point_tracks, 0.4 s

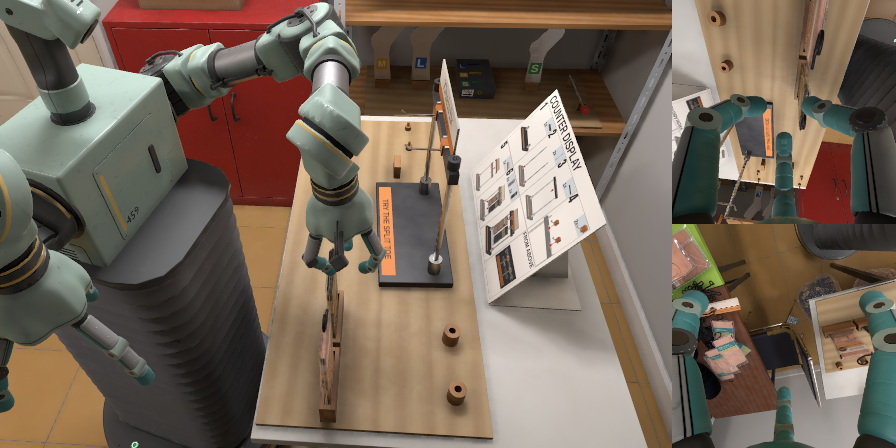R -283 142 575, 2 68 73, 75 -49 44, 142, tips 0 -82 147, 71 41 147, -71 41 147. L 17 52 780, 11 64 76, -86 45 -25, 39, tips 0 28 147, 24 -14 146, -24 -14 147. Base. Camera 1730, -2 -68 -73
0: (30.1, 287.8, 0.487)
1: (3.0, 398.6, 0.540)
2: (145.7, 310.5, 0.611)
3: (0.000, -0.082, 0.147)
4: (0.071, 0.041, 0.147)
5: (-0.071, 0.041, 0.147)
10: (337.5, 204.3, 0.688)
11: (329.0, 266.8, 0.773)
12: (362.9, 248.5, 0.787)
13: (0.000, 0.028, 0.147)
14: (0.024, -0.014, 0.146)
15: (-0.024, -0.014, 0.147)
base: (0.000, 0.000, 0.000)

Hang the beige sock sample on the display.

0: (30.1, 287.9, 0.487)
1: (3.1, 398.6, 0.540)
2: (145.8, 310.5, 0.611)
10: (311.6, 257.8, 0.697)
11: (307.2, 309.3, 0.787)
12: (346.2, 305.6, 0.781)
